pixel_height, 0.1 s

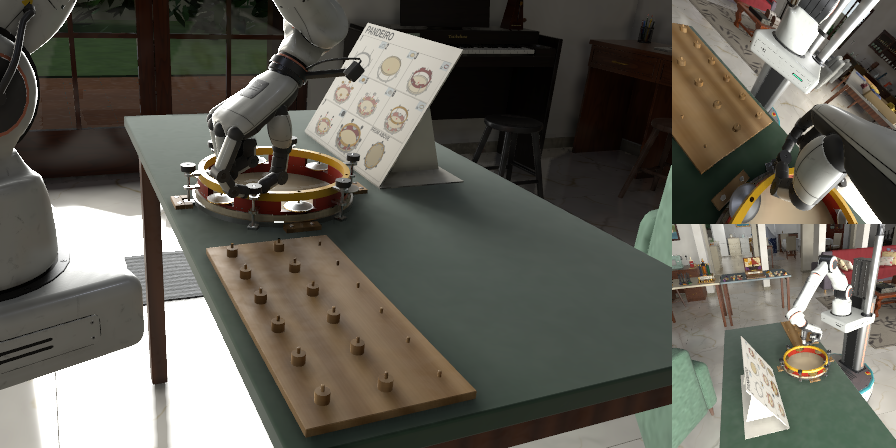R -111 371 999, 0 100 -1, -75 -1 -66, 8, tips 24 45 154, 26 86 157, 9 64 89, -15 61 79, -31 60 72. Base. Camera 426, 2 38 92, 100 -6 0

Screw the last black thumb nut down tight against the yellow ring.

R251194055501501500492t502508497i501492497m500500500r500500500l501500500 B500500500
